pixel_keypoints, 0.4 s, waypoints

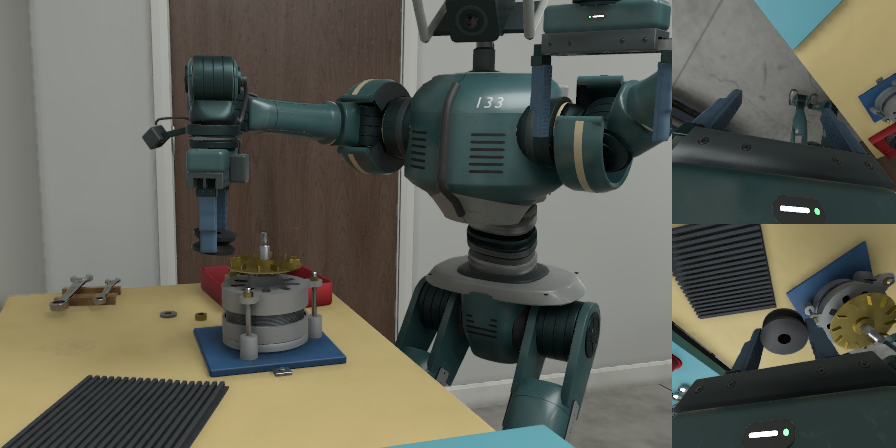R -163 20 977, -2 99 16, 4 -16 99, 57. L 266 -98 742, -1 99 17, -78 -11 61, 110. Base. Camera 381, 1 -99 -17

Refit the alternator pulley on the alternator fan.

R426354620424478625429469611 L767172500699352500826357500 B500500500
